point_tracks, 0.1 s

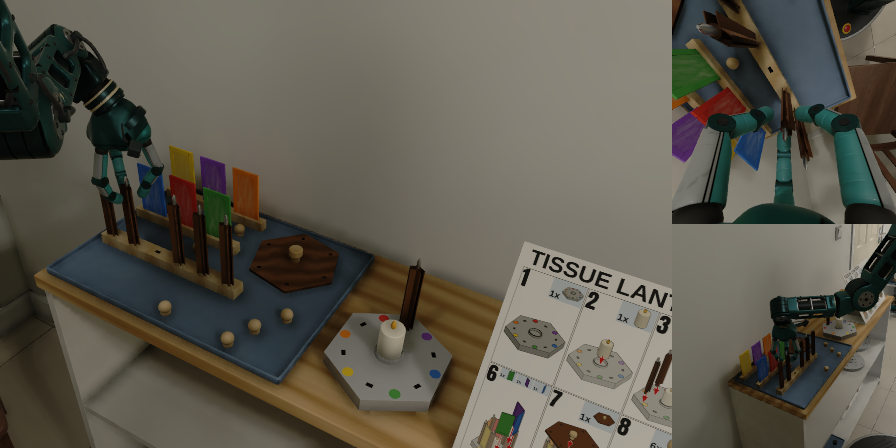R -359 -60 960, -8 82 57, -100 -3 -9, 30, tips 0 -23 153, 21 12 153, -20 11 153. Base. Camera 668, 8 -82 -57
0: (116.9, 124.2, 0.892)
1: (141.8, 188.8, 0.962)
2: (112.0, 187.6, 0.958)
3: (0.000, -0.023, 0.153)
4: (0.021, 0.012, 0.153)
5: (-0.020, 0.011, 0.153)
base: (0.000, 0.000, 0.000)

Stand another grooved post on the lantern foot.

0: (118.1, 131.7, 0.899)
1: (140.0, 195.1, 0.969)
2: (115.8, 194.1, 0.966)
3: (0.000, -0.018, 0.153)
4: (0.017, 0.009, 0.153)
5: (-0.015, 0.008, 0.153)
